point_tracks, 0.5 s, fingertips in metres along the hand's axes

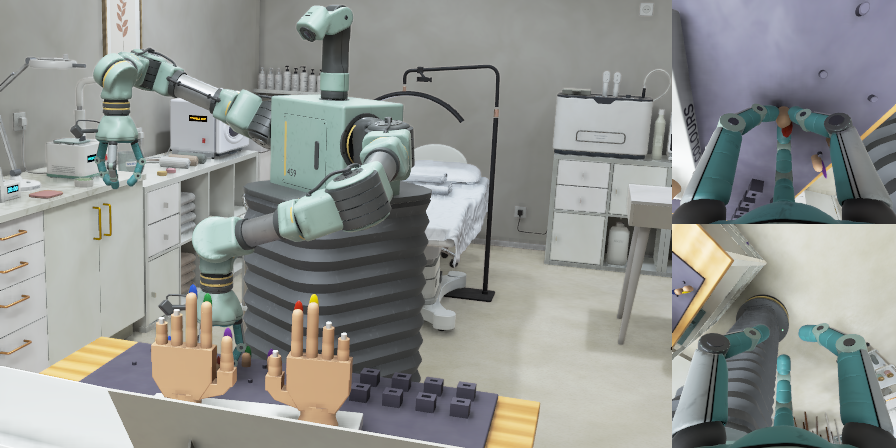R -494 -98 1971, -3 98 21, -1 -21 98, 39, tips 0 -28 146, 24 14 146, -24 14 147. L -221 263 1603, -4 98 22, -61 -19 77, 13, tips 0 14 146, 13 -7 146, -13 -7 146. Base. Camera 653, 4 -98 -22
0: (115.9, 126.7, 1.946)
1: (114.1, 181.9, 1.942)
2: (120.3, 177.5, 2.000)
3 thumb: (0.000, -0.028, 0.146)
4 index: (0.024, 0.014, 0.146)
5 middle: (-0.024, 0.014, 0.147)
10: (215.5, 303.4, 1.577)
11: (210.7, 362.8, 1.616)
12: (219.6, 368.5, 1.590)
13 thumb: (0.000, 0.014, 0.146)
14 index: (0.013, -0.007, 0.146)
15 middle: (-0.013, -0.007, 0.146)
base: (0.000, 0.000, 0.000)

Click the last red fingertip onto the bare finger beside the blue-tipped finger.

0: (116.2, 126.6, 1.946)
1: (114.3, 181.7, 1.943)
2: (120.5, 177.3, 2.001)
3 thumb: (0.000, -0.027, 0.146)
10: (208.0, 245.6, 1.518)
11: (203.7, 310.0, 1.549)
12: (211.8, 312.4, 1.538)
13 thumb: (0.000, -0.001, 0.138)
14 index: (-0.007, 0.005, 0.133)
15 middle: (0.008, 0.005, 0.134)
